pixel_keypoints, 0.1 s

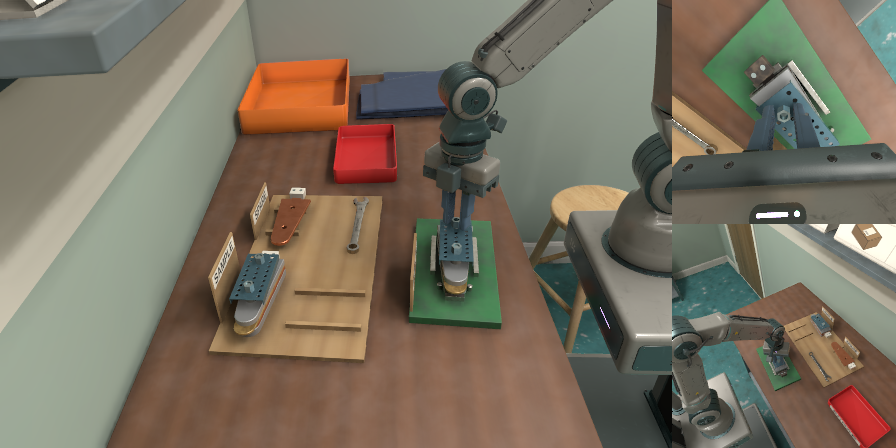R 202 -9 912, 6 82 58, 73 36 -58, 21. Base. Camera 617, -7 -81 -58

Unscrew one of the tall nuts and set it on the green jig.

R624396500609484501629497500 B500500500
